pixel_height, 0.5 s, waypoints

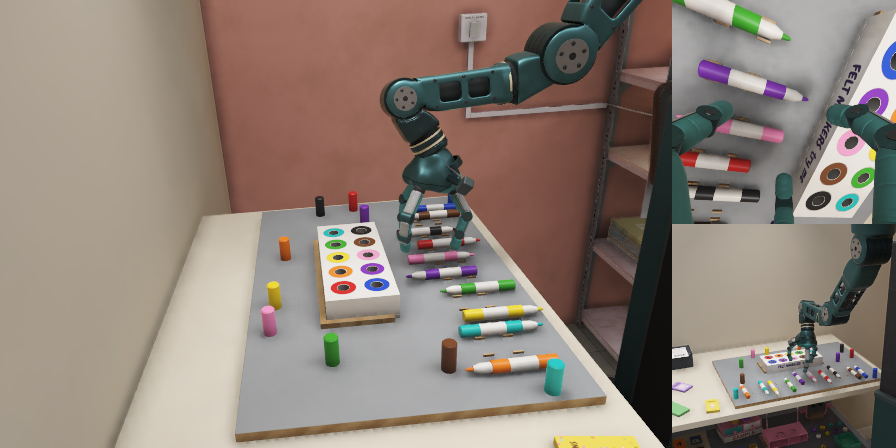R 126 417 849, -17 98 -9, -98 -16 11, 94, tips 0 -60 153, 46 26 153, -46 26 153. Camera 498, -2 41 91, 100 6 0

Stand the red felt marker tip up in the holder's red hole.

R434231073489539510462t500518500i480489500m520489500
